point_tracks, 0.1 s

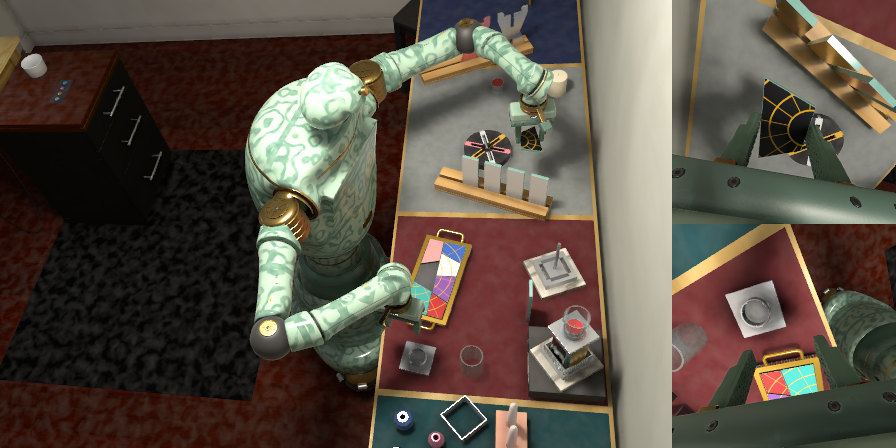R 163 247 1669, 18 56 81, -92 -21 34, 65. L 527 -236 1855, 16 56 81, -99 7 15, 51. Base. Camera 1635, -17 -56 -81
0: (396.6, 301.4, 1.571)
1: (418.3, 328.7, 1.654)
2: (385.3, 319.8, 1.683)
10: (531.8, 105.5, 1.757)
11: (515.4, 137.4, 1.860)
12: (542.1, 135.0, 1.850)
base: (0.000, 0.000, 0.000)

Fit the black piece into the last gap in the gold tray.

0: (391.8, 315.1, 1.547)
1: (413.8, 342.5, 1.630)
2: (380.4, 333.2, 1.659)
10: (518.8, 112.4, 1.721)
11: (503.7, 144.5, 1.824)
12: (528.6, 142.6, 1.814)
